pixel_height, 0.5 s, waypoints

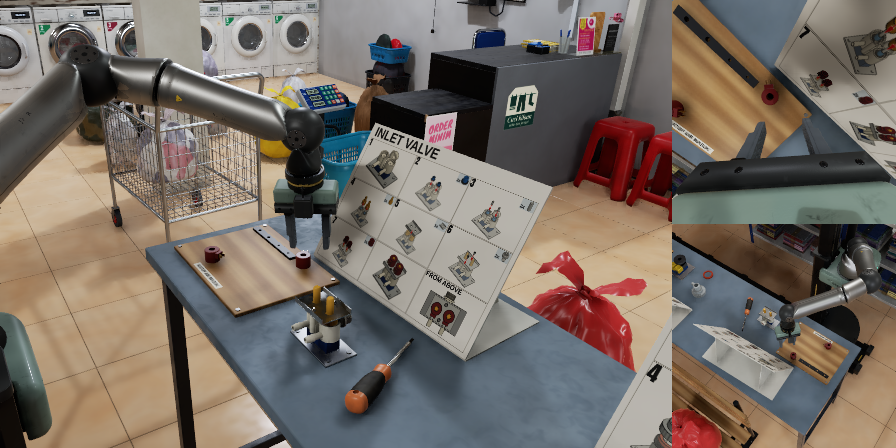R -35 505 994, 6 99 12, 99 -5 -11, 52. Base. Camera 582, 1 43 90, 100 -3 0

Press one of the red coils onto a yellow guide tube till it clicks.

R303244047486494507500 B500500500
